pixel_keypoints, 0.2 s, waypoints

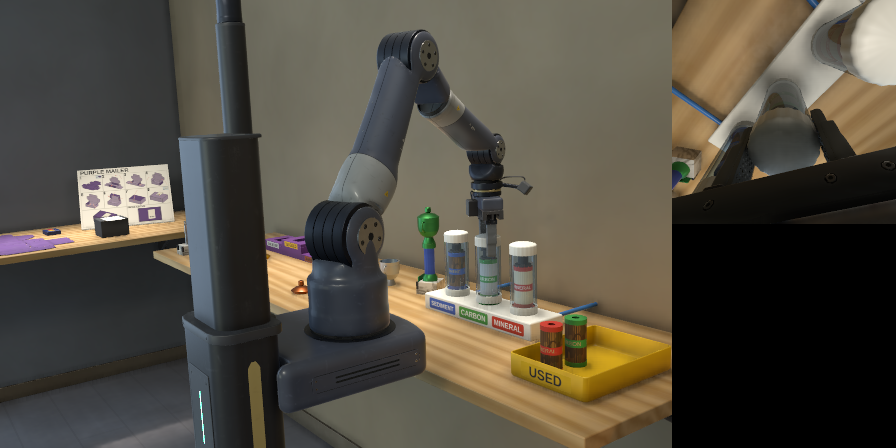R 344 55 1615, 5 99 16, 2 16 -99, 57. Base. Camera 503, -5 -99 -16

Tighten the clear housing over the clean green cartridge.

R649456499654530495646539505 B500500500
